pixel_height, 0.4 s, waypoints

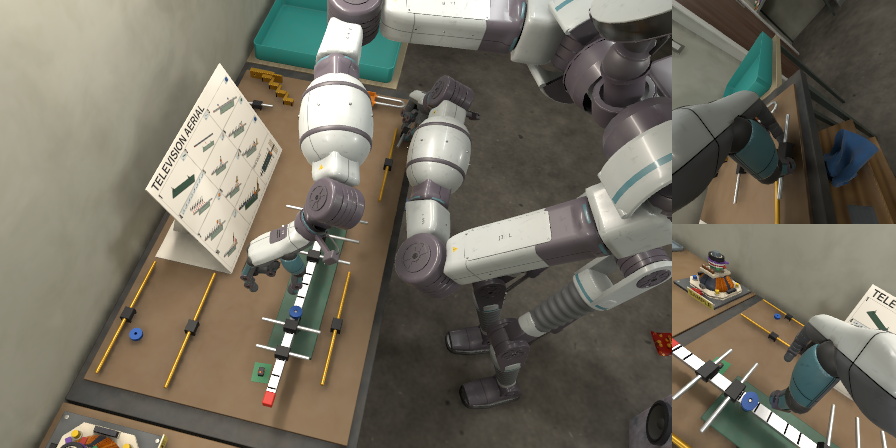R -86 982 562, -1 99 -16, -100 -1 4, 38, tips 21 18 153, 21 98 154, 9 54 92. L 254 1082 1145, -33 94 -4, 12 0 -99, 15, tips 21 -33 152, 23 -80 154, 9 -55 78. Base. Camera 1119, 4 80 59, 100 -5 0

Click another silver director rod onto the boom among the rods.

R272246135503522499501t500500500i500499500m500500501 L405122087500487500486t505461485i507538483m500500500 B500500500
